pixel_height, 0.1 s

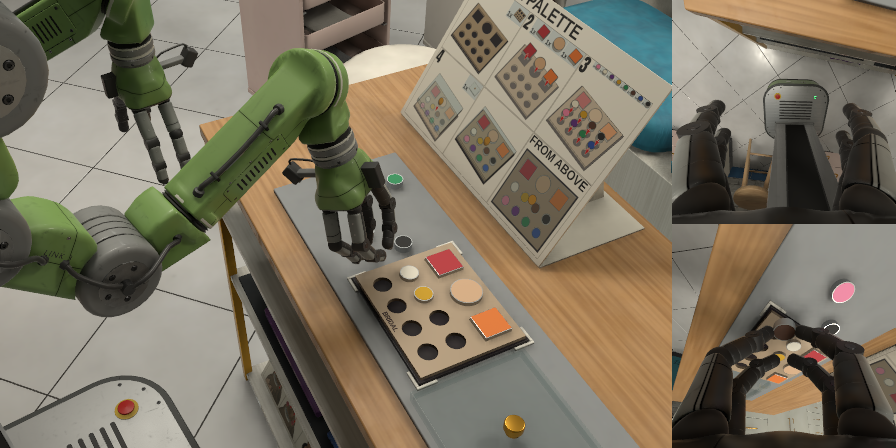R 37 733 726, 31 94 -14, 43 0 90, 22, tips 18 -18 147, 18 20 147, -18 11 145, -18 -13 144. L -283 693 905, 0 100 0, 55 0 -84, 126, tips 18 74 147, 18 -74 147, -18 -74 147, -18 74 147. Base. Camera 803, -1 69 72, 100 2 0

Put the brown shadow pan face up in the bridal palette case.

R404265070499500500485t500505498i500492498m500500500r500500500 L153144110 B500500500
